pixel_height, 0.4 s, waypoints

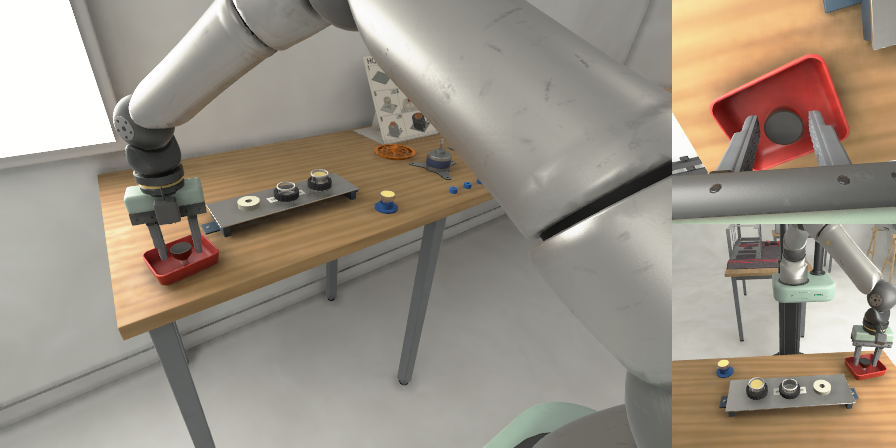R -269 364 493, 0 100 0, 92 0 38, 46. Base. Camera 401, 1 53 85, 100 -2 0

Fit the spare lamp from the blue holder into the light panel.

R198214094500510501510 B500500500
